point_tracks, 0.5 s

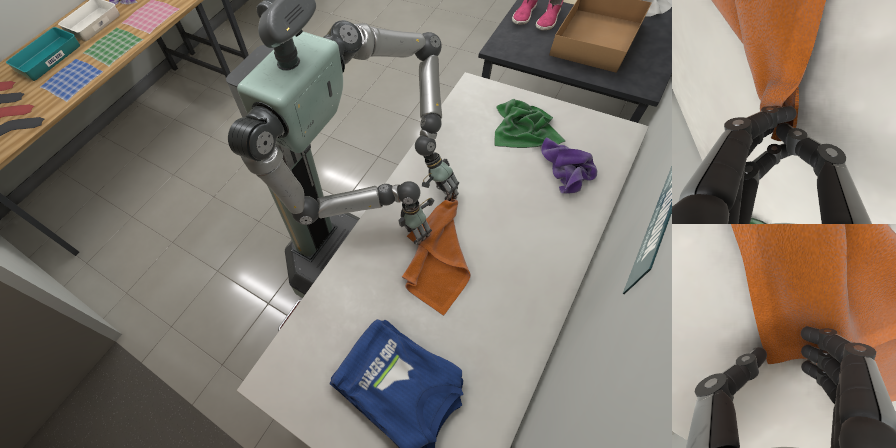R 296 34 1640, 23 59 77, 59 55 -60, 40, tips 0 -29 145, 23 28 146, 0 28 146, -23 28 146. L 445 -116 1699, 51 73 46, -51 -17 85, 0, tips 0 0 142, 23 3 142, 0 -16 150, -23 10 140. Base. Camera 2266, -14 -52 -84
0: (411.0, 212.6, 1.548)
1: (408.5, 227.7, 1.658)
2: (419.5, 236.7, 1.623)
3: (0.000, -0.029, 0.145)
4: (0.023, 0.028, 0.146)
5: (0.000, 0.028, 0.146)
6: (-0.023, 0.028, 0.146)
10: (437.0, 168.8, 1.644)
11: (447.7, 192.7, 1.708)
12: (451.4, 193.3, 1.691)
13: (0.000, 0.000, 0.142)
14: (0.023, 0.003, 0.142)
15: (0.000, -0.016, 0.150)
16: (-0.023, 0.010, 0.140)
base: (0.000, 0.000, 0.000)

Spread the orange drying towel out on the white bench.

0: (411.2, 213.6, 1.552)
1: (408.6, 228.7, 1.663)
2: (419.7, 237.6, 1.627)
4: (0.023, 0.029, 0.146)
6: (-0.023, 0.029, 0.146)
10: (437.1, 168.8, 1.644)
11: (447.7, 192.7, 1.708)
12: (451.5, 193.3, 1.691)
13: (0.000, -0.015, 0.132)
14: (0.023, 0.003, 0.141)
15: (0.000, 0.009, 0.140)
